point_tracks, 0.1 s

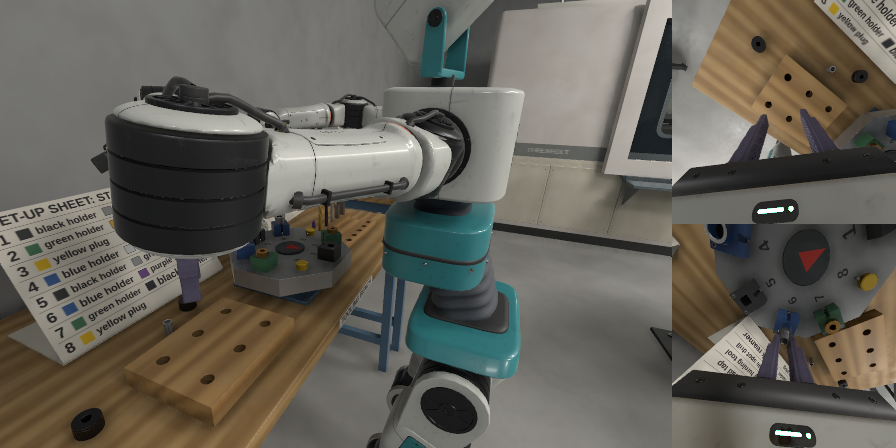R -240 4 852, -26 94 20, 48 31 -82, 16. L -229 93 540, -2 94 35, -36 -33 87, 60. Base. Camera 472, 2 -94 -35
0: (249.5, 178.1, 0.827)
1: (237.6, 222.3, 0.866)
2: (241.2, 226.8, 0.837)
10: (180.3, 209.5, 0.498)
11: (191.1, 269.9, 0.574)
12: (190.5, 294.2, 0.505)
base: (0.000, 0.000, 0.000)

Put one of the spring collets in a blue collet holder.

0: (249.9, 181.2, 0.830)
1: (238.6, 226.0, 0.863)
2: (240.6, 228.6, 0.846)
10: (180.1, 209.3, 0.498)
11: (191.1, 269.8, 0.574)
12: (190.4, 294.1, 0.505)
